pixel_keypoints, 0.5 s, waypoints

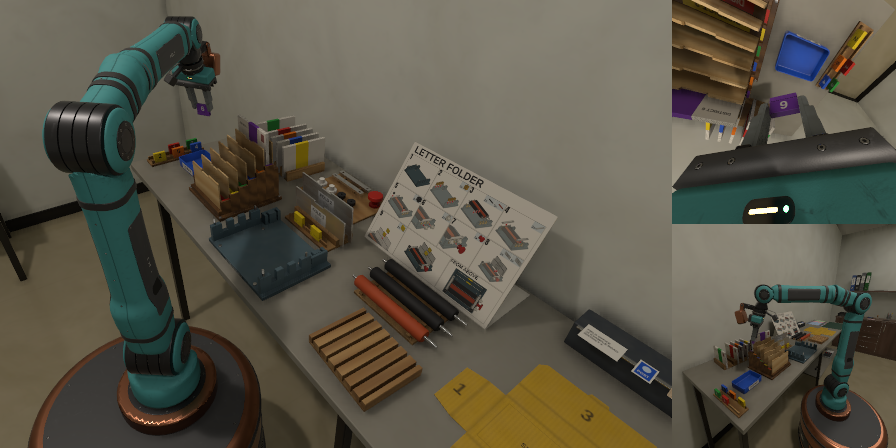R -403 -358 1362, 0 64 77, -96 -21 18, 39. Camera 802, 6 -80 -59

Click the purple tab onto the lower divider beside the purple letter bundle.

R393267456409329447400321461
